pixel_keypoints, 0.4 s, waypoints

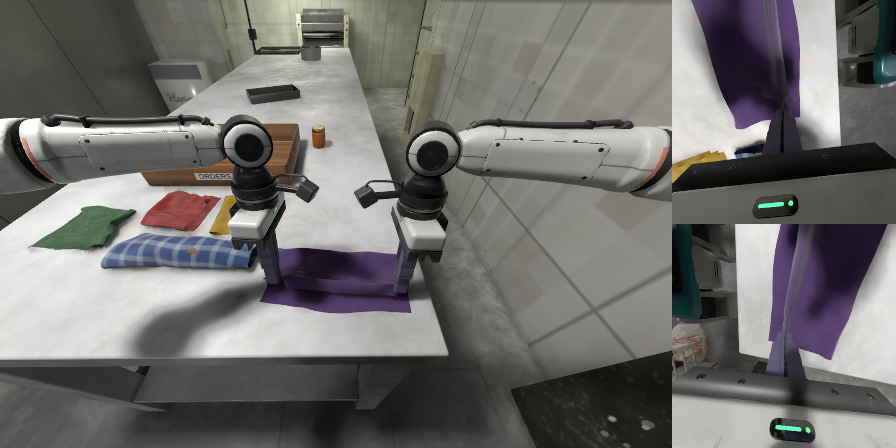R 124 117 435, 0 83 55, 3 -55 83, 2. L -126 103 449, -2 83 55, -6 55 -83, 2. Base. Head 0 45. Camera 428, 0 -71 -71

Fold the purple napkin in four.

R573528512562600532560590519 L427514511437586531439576518 E499500
